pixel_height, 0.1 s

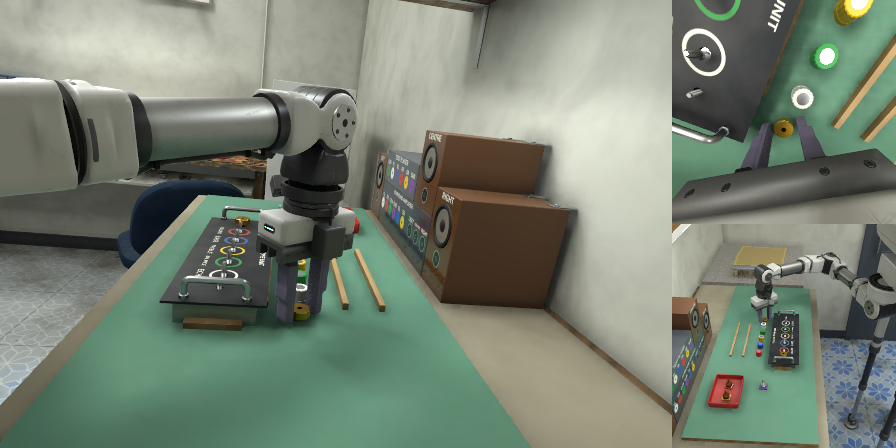R -16 238 454, 0 100 -1, 71 1 71, 35. Base. Camera 272, 3 27 96, 99 -12 0

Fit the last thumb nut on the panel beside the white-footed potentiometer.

R299306032500500500465 B500500500
